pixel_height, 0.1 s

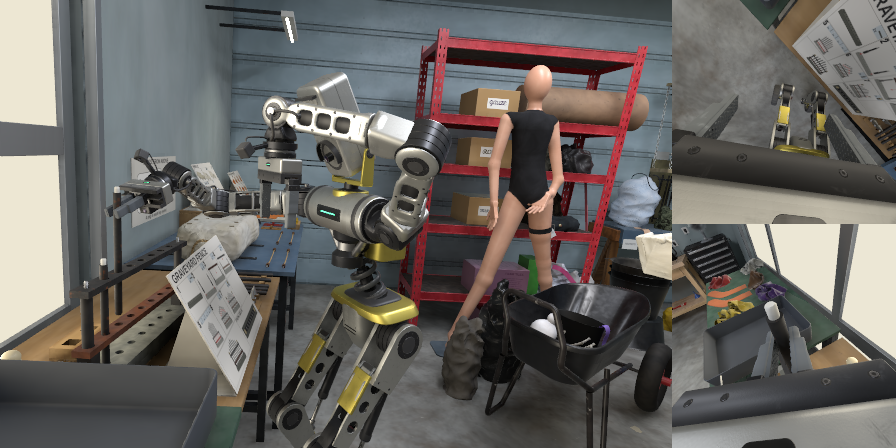R -471 164 906, -30 34 -89, -95 0 32, 15. L -113 142 857, 0 100 0, -55 0 84, 110. Base. Camera 541, 1 17 99, 100 -7 0

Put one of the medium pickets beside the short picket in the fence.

R115228337500500500485 L276216398 B500500500
